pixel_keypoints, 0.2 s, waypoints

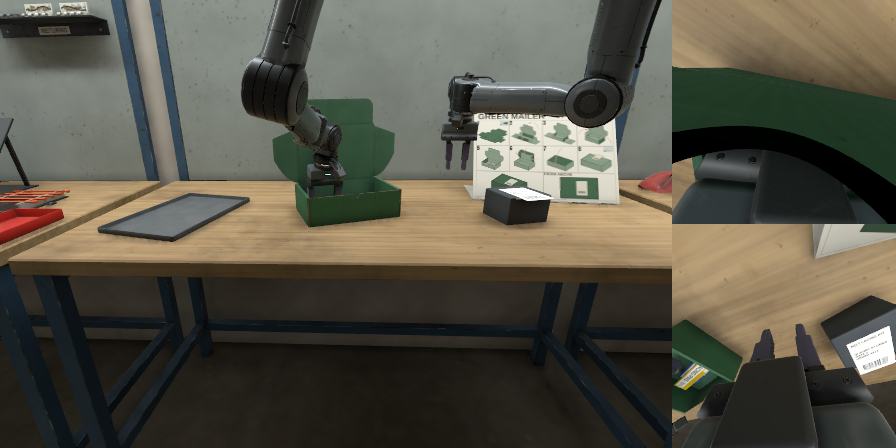R 354 -174 1039, 2 94 34, 98 6 -21, 33. L -36 -58 1048, -5 85 52, 96 -11 27, 69. Base. Camera 323, -2 -94 -34

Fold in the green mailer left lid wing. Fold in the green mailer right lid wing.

L488393483 B500500500
